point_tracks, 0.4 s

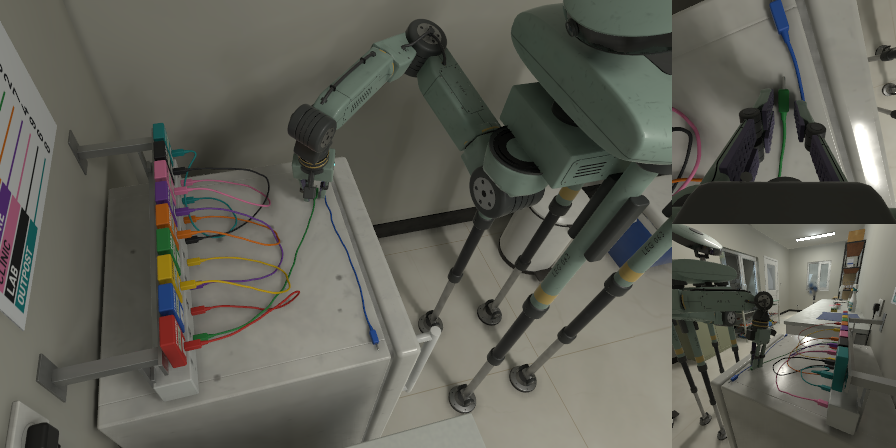R -48 -77 1072, -2 40 92, 99 10 -2, 22. Base. Camera 821, 5 -62 -78
0: (312.9, 162.8, 0.962)
1: (305.1, 188.8, 1.072)
2: (323.2, 190.6, 1.071)
base: (0.000, 0.000, 0.000)

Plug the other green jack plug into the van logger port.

0: (312.8, 165.0, 0.964)
1: (309.6, 191.1, 1.074)
2: (318.5, 192.0, 1.073)
